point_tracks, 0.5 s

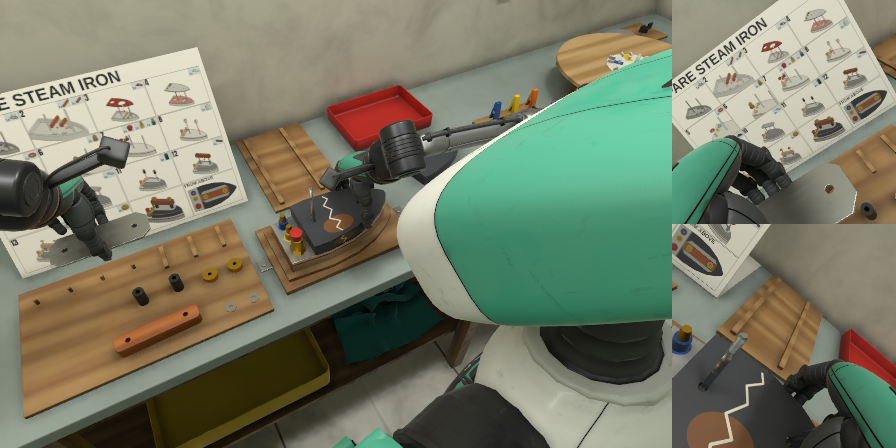R 33 -35 811, 2 66 75, -45 -66 60, 78, tips 14 1 125, 24 96 125, 6 92 125, -10 40 58, -21 40 53. L -316 15 603, 10 63 77, 46 66 -60, 47, tips 15 -16 124, 21 -78 125, 5 -78 125, -13 -78 122, -28 -75 109. Base. Camera 655, -2 -67 -75
0: (354.1, 151.6, 0.721)
1: (366.6, 221.5, 0.782)
2: (340.8, 186.8, 0.840)
3: (0.014, 0.001, 0.125)
4: (0.024, 0.096, 0.125)
5: (0.006, 0.092, 0.125)
6: (-0.010, 0.040, 0.058)
7: (-0.021, 0.040, 0.053)
10: (46.4, 169.7, 0.511)
11: (103.0, 251.9, 0.583)
12: (95.7, 218.3, 0.623)
13: (0.015, -0.016, 0.124)
14: (0.021, -0.078, 0.125)
15: (0.005, -0.078, 0.125)
16: (-0.013, -0.078, 0.122)
17: (-0.028, -0.075, 0.109)
base: (0.000, 0.000, 0.000)

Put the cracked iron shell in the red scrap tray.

0: (353.9, 121.2, 0.677)
1: (364.8, 195.0, 0.742)
2: (341.6, 165.4, 0.792)
3: (0.018, 0.048, 0.118)
4: (0.022, 0.070, 0.125)
5: (0.006, 0.070, 0.122)
6: (-0.010, 0.042, 0.056)
7: (-0.021, 0.041, 0.052)
10: (45.9, 169.4, 0.510)
11: (101.8, 247.8, 0.587)
12: (96.1, 221.6, 0.618)
13: (0.015, -0.034, 0.121)
14: (0.021, -0.067, 0.123)
15: (0.004, -0.074, 0.124)
16: (-0.013, -0.076, 0.121)
